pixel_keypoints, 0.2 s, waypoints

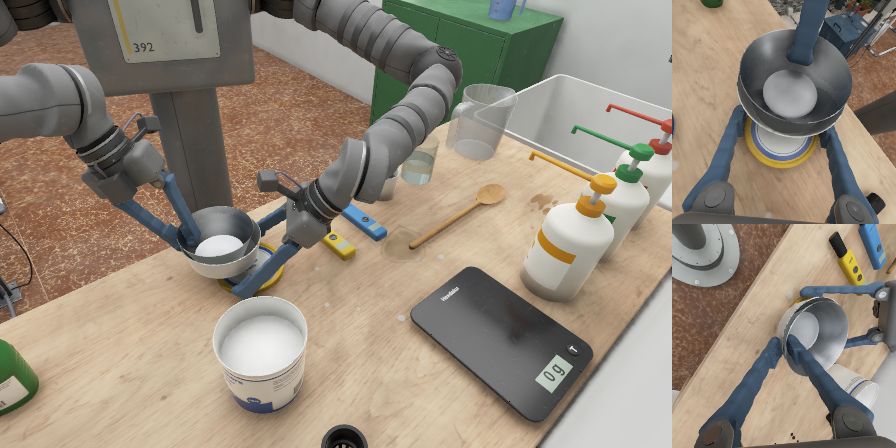R -238 22 659, 39 70 60, 92 -28 -28, 7. L -148 62 694, -73 55 41, -8 -66 75, 115. Camera 529, 4 -75 -66

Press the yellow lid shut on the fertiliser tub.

R299434501345523499355517502 L492485493441506489439588498
